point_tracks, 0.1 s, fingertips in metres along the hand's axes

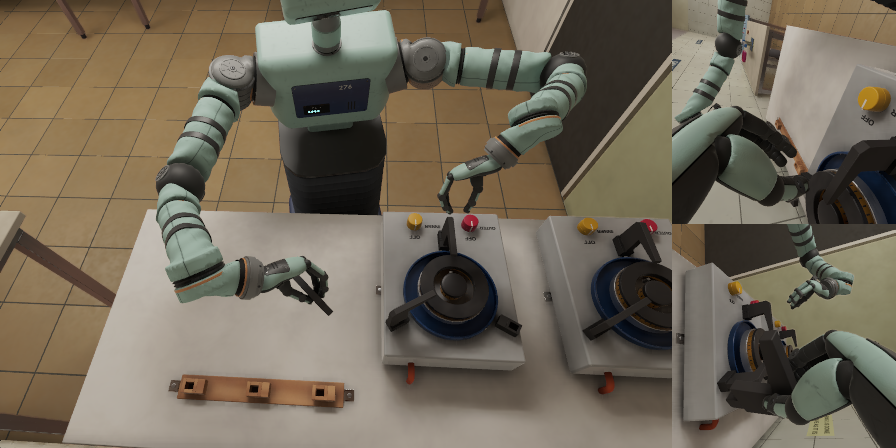R -40 121 667, 50 66 56, 77 -64 7, 7, tips 12 28 104, 19 47 105, 3 49 105. L 244 -34 766, -3 88 48, 100 5 -3, 21, tips 12 -22 105, 18 -56 106, 3 -56 105. Base. Camera 1673, -4 -52 -85
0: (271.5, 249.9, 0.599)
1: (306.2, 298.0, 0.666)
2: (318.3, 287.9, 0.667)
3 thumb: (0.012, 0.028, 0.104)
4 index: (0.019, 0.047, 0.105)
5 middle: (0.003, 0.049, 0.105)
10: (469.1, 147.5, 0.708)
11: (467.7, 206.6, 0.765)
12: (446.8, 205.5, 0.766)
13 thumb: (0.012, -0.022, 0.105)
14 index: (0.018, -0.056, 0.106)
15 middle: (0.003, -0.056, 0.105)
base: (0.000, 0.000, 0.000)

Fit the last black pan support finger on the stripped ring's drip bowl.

0: (269.2, 249.5, 0.600)
1: (305.7, 296.3, 0.666)
2: (314.6, 288.9, 0.668)
3 thumb: (0.014, 0.045, 0.098)
4 index: (0.017, 0.035, 0.099)
5 middle: (0.004, 0.044, 0.103)
10: (467.3, 146.7, 0.708)
11: (466.1, 205.9, 0.764)
12: (445.2, 204.9, 0.766)
base: (0.005, 0.008, 0.021)
